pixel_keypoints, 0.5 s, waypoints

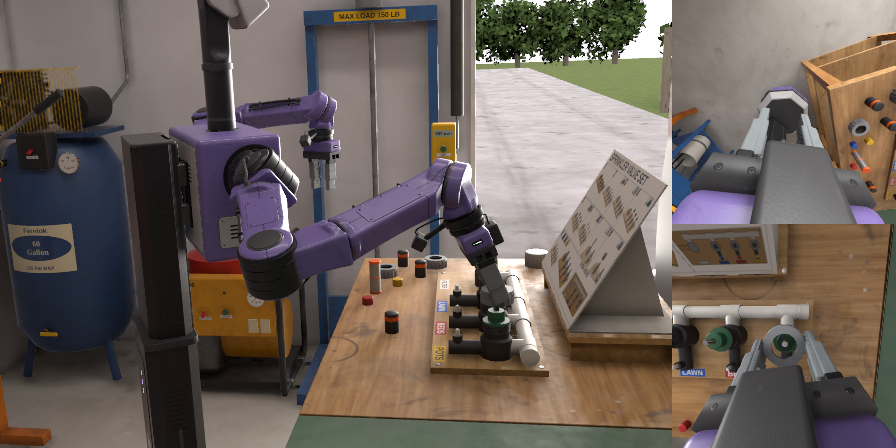R 279 115 1301, 43 88 22, 2 23 -97, 56. L -35 -108 2044, 4 97 23, 79 12 -61, 41. Base. Camera 553, -4 -97 -23

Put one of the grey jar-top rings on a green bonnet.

R631523503653603499662622507 L484375500
